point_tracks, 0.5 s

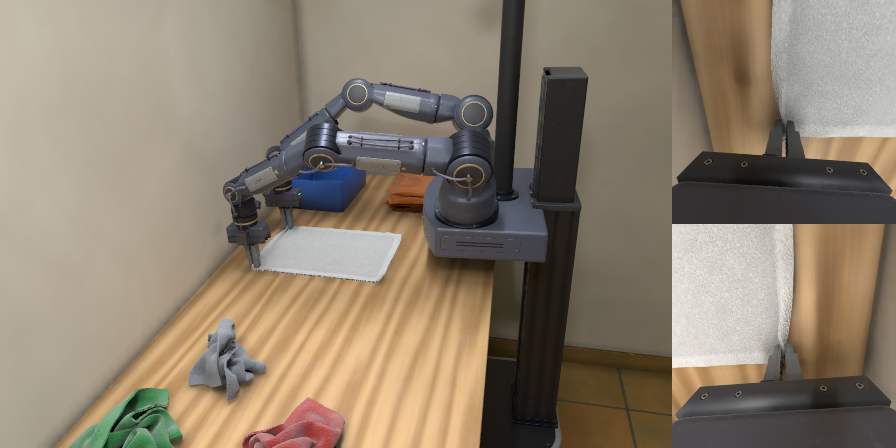R -152 4 1925, 13 91 39, -94 -1 33, 4. L -229 111 1700, 13 91 39, 94 1 -34, 4. Base. Camera 809, -5 -91 -41
0: (281.3, 189.2, 1.878)
1: (291.0, 224.2, 1.921)
2: (284.1, 224.1, 1.929)
10: (245.8, 223.6, 1.654)
11: (257.8, 262.4, 1.696)
12: (250.0, 262.1, 1.704)
base: (0.000, 0.000, 0.000)

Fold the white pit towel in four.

0: (284.1, 176.2, 1.856)
1: (293.1, 212.0, 1.899)
2: (287.3, 211.9, 1.906)
10: (248.5, 209.3, 1.631)
11: (260.3, 249.1, 1.674)
12: (252.7, 248.9, 1.682)
